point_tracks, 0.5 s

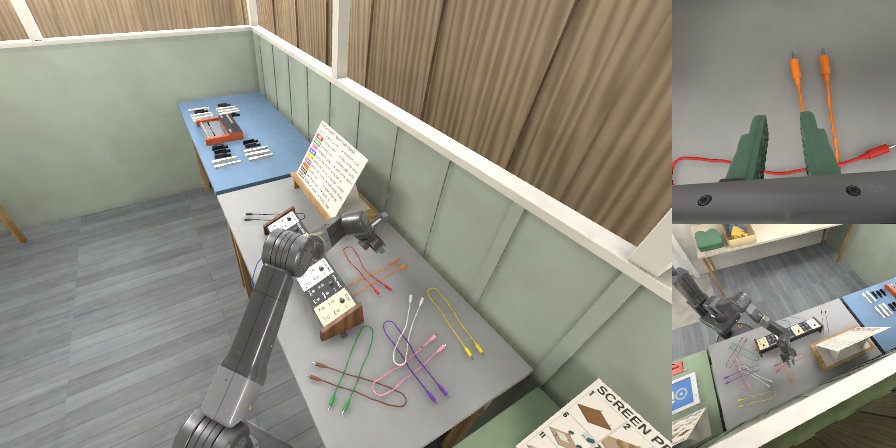R 167 92 1276, 45 43 78, 54 57 -62, 26. Base. Camera 1012, 2 -76 -65
0: (366.6, 234.2, 1.182)
1: (374.5, 243.2, 1.290)
2: (381.8, 250.4, 1.262)
base: (0.000, 0.000, 0.000)

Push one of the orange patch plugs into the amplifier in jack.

0: (377.2, 247.7, 1.227)
1: (385.2, 252.3, 1.336)
2: (393.2, 258.9, 1.309)
